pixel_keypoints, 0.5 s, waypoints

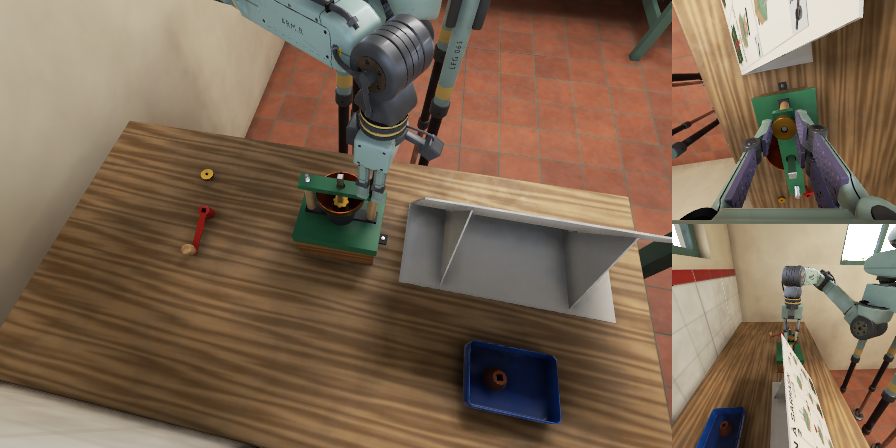R 66 -69 616, 2 46 89, -38 83 -42, 28. Base. Camera 725, -2 -46 -89

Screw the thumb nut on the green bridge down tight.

R544367501543417506532461495 B500500500
